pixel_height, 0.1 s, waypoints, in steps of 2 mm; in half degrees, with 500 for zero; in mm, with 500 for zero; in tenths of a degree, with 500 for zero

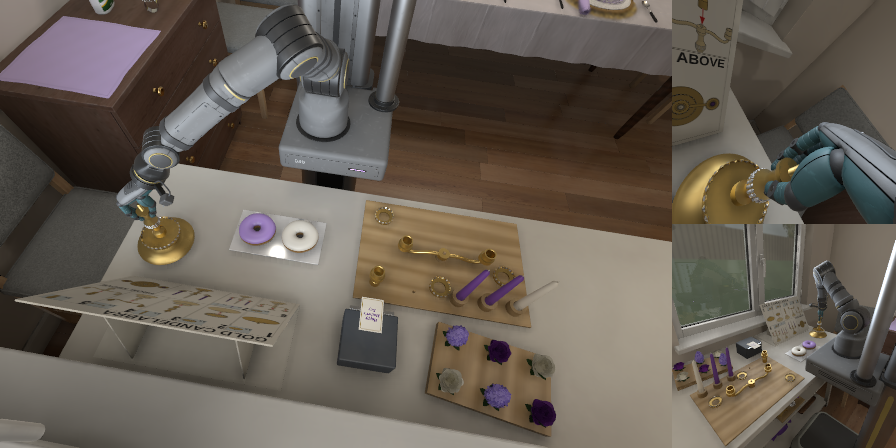R -407 686 425, 2 100 -1, -98 1 -19, 10, tips 12 27 104, 18 50 105, 3 50 105. Base. Camera 1597, 4 86 52, 100 -5 0

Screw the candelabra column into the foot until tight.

R144214456502571501490t501515495i499488495m501494498 B499501500
